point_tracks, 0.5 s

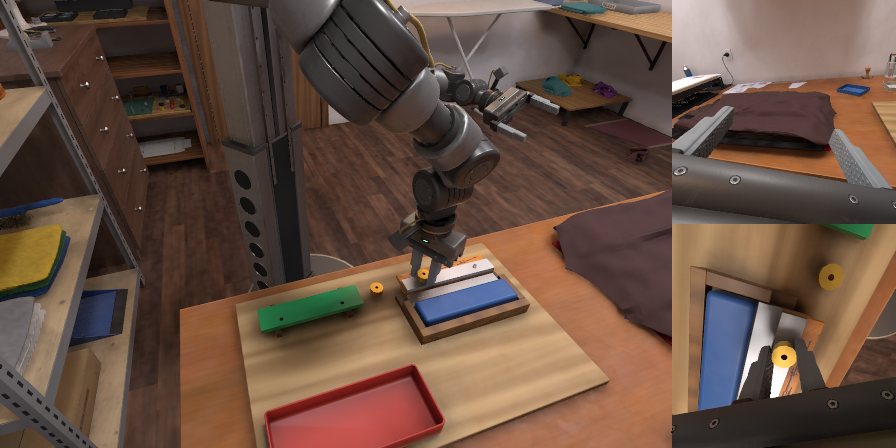R 173 100 734, 0 77 64, -74 -43 52, 26. L 499 -251 922, 59 57 -58, -77 62 -17, 110. Base. Camera 1364, 0 -77 -64
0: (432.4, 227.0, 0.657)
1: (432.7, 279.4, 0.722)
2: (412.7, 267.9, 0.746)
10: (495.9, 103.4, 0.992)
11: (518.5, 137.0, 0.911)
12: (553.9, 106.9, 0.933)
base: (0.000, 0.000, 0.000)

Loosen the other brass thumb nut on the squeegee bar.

0: (432.4, 227.1, 0.657)
1: (438.3, 277.2, 0.726)
2: (407.2, 270.1, 0.741)
10: (496.0, 103.4, 0.992)
11: (518.6, 137.0, 0.911)
12: (554.1, 106.9, 0.933)
